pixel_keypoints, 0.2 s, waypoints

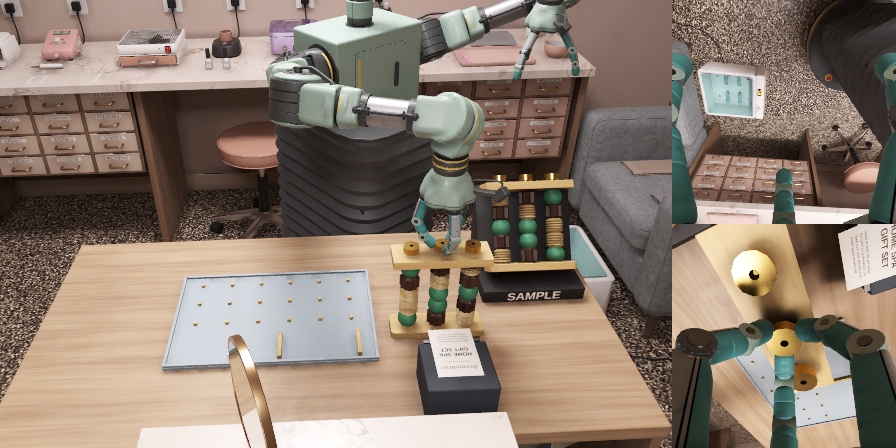R 193 33 1144, 2 84 54, -75 37 -55, 21, tips 0 -18 145, 16 9 145, -16 10 145. L 485 -376 1517, 2 84 54, -78 35 -52, 142, tips 0 82 147, 71 -41 147, -71 -41 147. Base. Camera 859, -2 -84 -54

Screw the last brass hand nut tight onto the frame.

R610441501612526492598528509t499521489i471487482m530482477 L709188500 B500500500
